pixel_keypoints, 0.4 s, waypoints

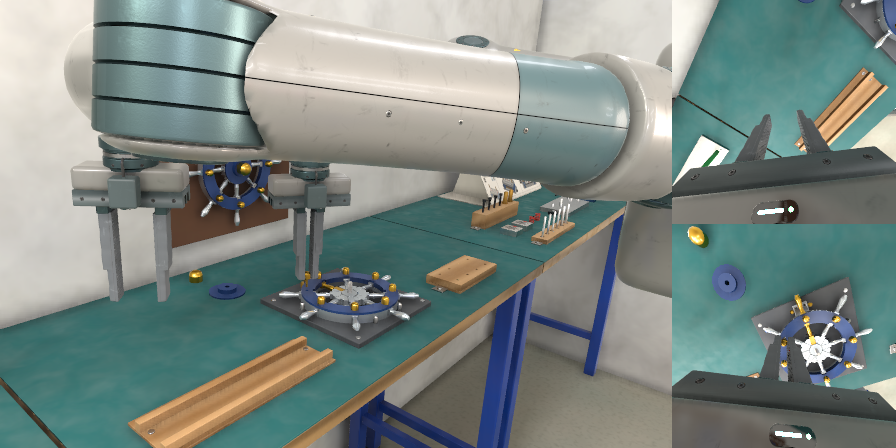R -50 80 901, -4 96 29, 94 -5 32, 12. L -256 86 689, -5 95 29, 100 2 9, 48. Base. Camera 1186, 4 -96 -29

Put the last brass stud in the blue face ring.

R472480505465580507476579503 L299464500 B500500500
